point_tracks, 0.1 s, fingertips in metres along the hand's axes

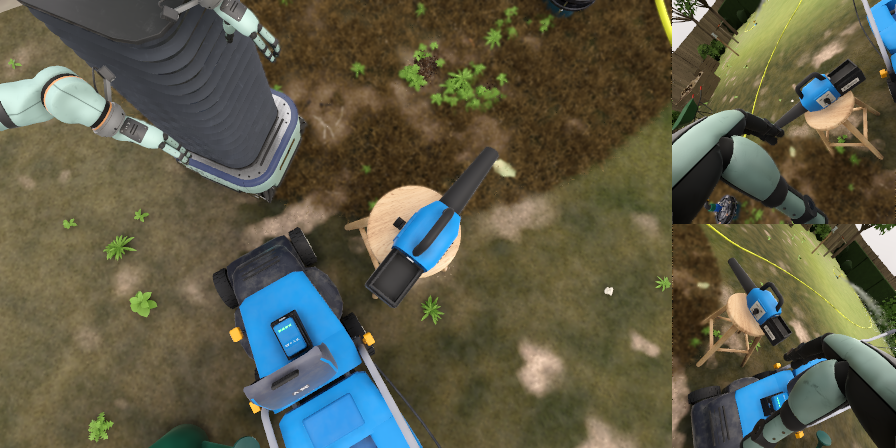R -356 -158 837, 1 17 98, 92 39 -8, 81, tips 13 -10 103, 18 89 104, 3 90 105. L -172 -358 812, 1 17 98, -92 -39 8, 81, tips 13 10 103, 18 -89 104, 3 -89 105. Camera 1680, -1 -18 -98
0: (135.9, 123.1, 0.719)
1: (143.6, 138.2, 0.841)
2: (186.1, 156.3, 0.833)
3 thumb: (0.013, -0.010, 0.103)
4 index: (0.018, 0.089, 0.104)
5 middle: (0.003, 0.090, 0.105)
10: (234.8, 4.4, 0.694)
11: (228.0, 37.8, 0.816)
12: (272.6, 55.4, 0.808)
13 thumb: (0.013, 0.010, 0.103)
14 index: (0.018, -0.089, 0.104)
15 middle: (0.003, -0.089, 0.105)

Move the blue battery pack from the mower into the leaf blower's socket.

0: (136.0, 123.2, 0.719)
1: (143.6, 138.3, 0.841)
2: (186.1, 156.3, 0.833)
